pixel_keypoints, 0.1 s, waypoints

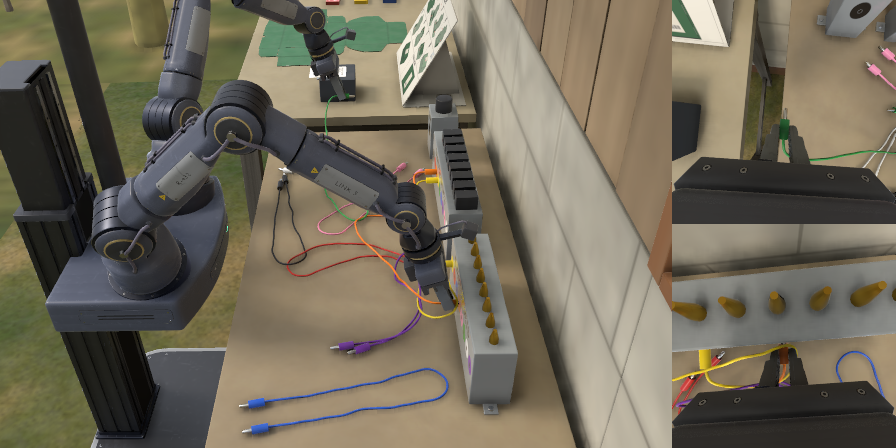R 205 140 1259, 40 75 53, -3 59 -81, 12. L 15 -363 1892, 39 75 53, -3 59 -81, 12. Base. Camera 1741, -4 -81 -59

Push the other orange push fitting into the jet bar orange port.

R595540498618604493619615500 L489247500505307503506302498 B501500500
